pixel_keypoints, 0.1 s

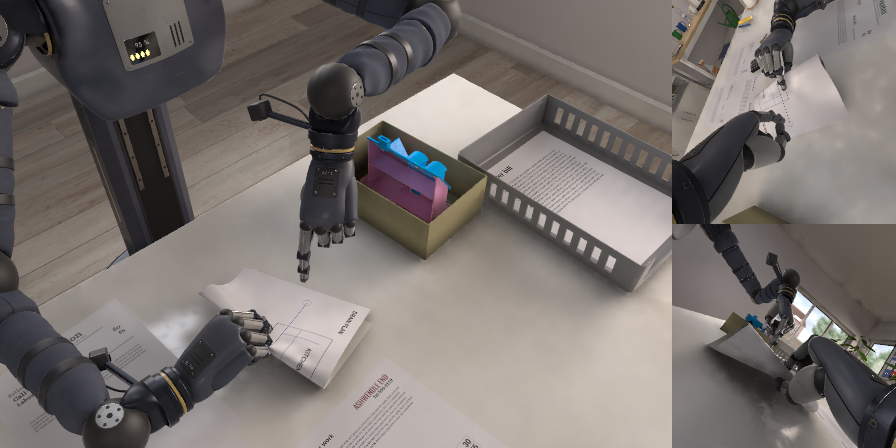R -98 148 879, 58 5 81, 45 -86 -26, 0, tips 15 39 123, 17 54 124, 6 45 63, -10 43 56, -22 42 51. L -22 22 954, 5 56 82, 15 -82 55, 0, tips 32 -78 95, 29 -110 122, 5 -40 64, -10 -38 59, -22 -37 55. Camera 764, -2 -70 -71

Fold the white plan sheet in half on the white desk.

R359679504423678504429660504t500503499i500497499m500500501r499500500l500500501 L469477509477540507474557507t500500500i500500499m500500500r500500499l500500500
